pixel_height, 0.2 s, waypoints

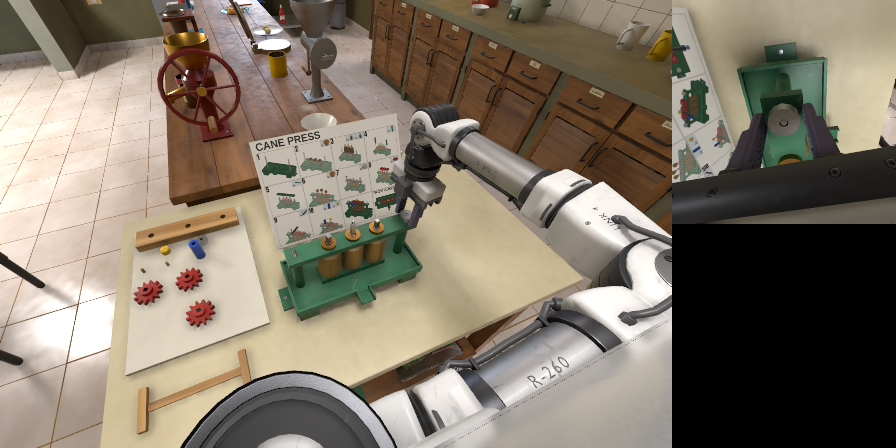R 163 489 459, -3 100 -1, 48 0 -88, 39. Base. Head -22 49. Camera 679, 0 75 66, 100 0 0

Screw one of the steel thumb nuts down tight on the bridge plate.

R406214190502444500500 B500500500
